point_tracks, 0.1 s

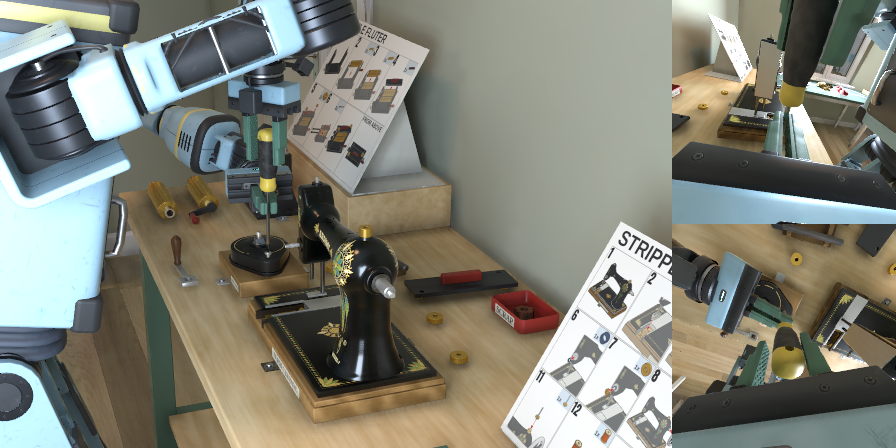R -114 -112 1613, 0 94 35, 83 20 -53, 43. L -112 -29 1645, 22 40 -89, -98 7 -21, 6. Base. Camera 696, 0 -94 -35
0: (262.7, 80.4, 1.571)
1: (249.3, 150.7, 1.630)
2: (280.2, 156.9, 1.597)
10: (255.9, 178.5, 1.751)
11: (259.2, 205.6, 1.642)
12: (274.7, 204.5, 1.648)
base: (0.000, 0.000, 0.000)

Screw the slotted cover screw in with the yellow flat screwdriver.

0: (262.6, 80.6, 1.572)
1: (245.4, 153.3, 1.617)
2: (283.9, 154.6, 1.610)
10: (256.1, 178.7, 1.751)
11: (259.2, 205.9, 1.642)
12: (275.3, 204.7, 1.648)
